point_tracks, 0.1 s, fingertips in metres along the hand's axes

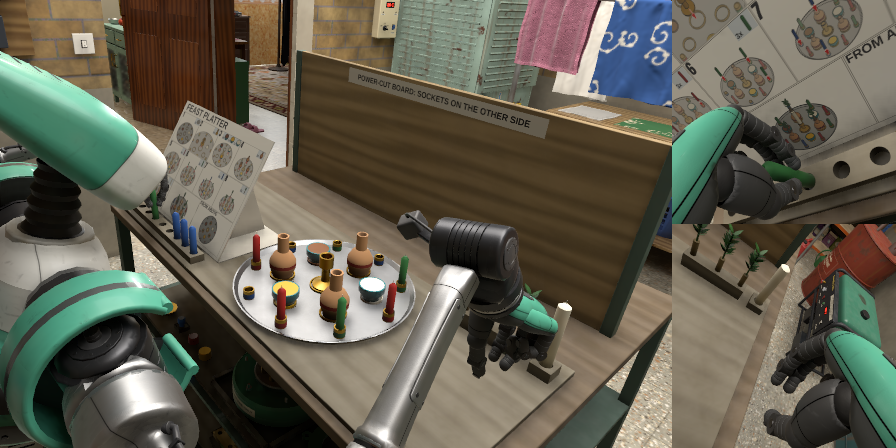R 190 170 615, -8 89 44, 83 -19 53, 23, tips 15 28 124, 24 66 125, 6 66 125, -10 40 66, -22 39 59. L -457 -57 1252, -8 89 45, -63 31 -71, 7, tips 16 -35 124, 24 -55 125, 6 -58 126, -10 -41 63, -21 -39 57. Base. Camera 620, 7 -89 -45
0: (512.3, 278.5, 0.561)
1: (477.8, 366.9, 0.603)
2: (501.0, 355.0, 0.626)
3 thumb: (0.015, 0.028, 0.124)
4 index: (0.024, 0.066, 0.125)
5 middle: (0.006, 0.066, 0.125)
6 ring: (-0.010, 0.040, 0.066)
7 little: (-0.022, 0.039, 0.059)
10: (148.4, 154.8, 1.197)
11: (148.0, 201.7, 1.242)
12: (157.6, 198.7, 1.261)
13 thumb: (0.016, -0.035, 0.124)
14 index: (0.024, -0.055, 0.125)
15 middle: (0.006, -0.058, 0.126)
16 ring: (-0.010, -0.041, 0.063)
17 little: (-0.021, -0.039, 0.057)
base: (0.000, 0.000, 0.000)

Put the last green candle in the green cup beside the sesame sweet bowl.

0: (512.3, 278.7, 0.561)
1: (477.9, 367.1, 0.603)
2: (501.0, 355.3, 0.625)
4 index: (0.023, 0.066, 0.125)
5 middle: (0.006, 0.067, 0.125)
7 little: (-0.021, 0.039, 0.059)
10: (147.9, 142.8, 1.182)
11: (148.8, 190.4, 1.229)
12: (156.0, 188.3, 1.243)
13 thumb: (0.017, -0.046, 0.120)
14 index: (0.023, -0.050, 0.123)
15 middle: (0.006, -0.051, 0.123)
16 ring: (-0.010, -0.041, 0.060)
17 little: (-0.020, -0.040, 0.054)
